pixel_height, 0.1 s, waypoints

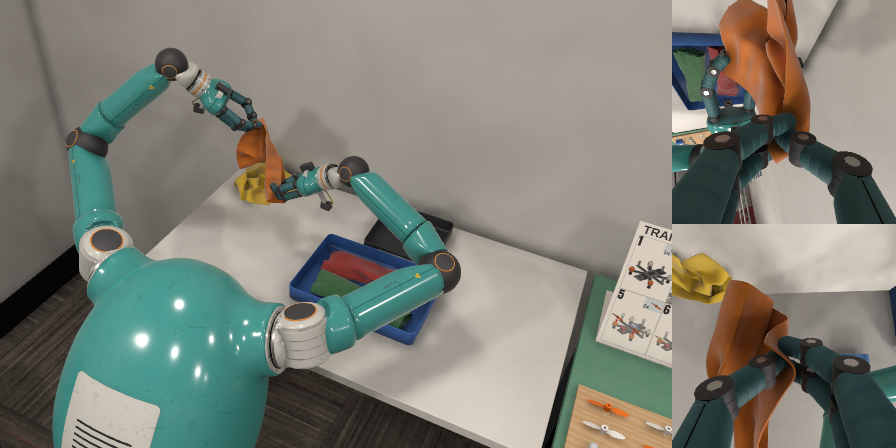R -97 957 1294, -75 52 40, -45 3 -89, 0, tips 0 -5 146, 12 3 147, -12 4 147. L -157 808 1349, 76 65 7, 19 -33 92, 0, tips 0 1 144, 12 1 145, -12 -3 147. Base. Camera 1163, 3 64 77, 100 -5 0

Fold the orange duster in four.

R280186213496503482500t500528482i500479488m500477487 L245125345500499506500t500478485i500517490m500521488 B500499500
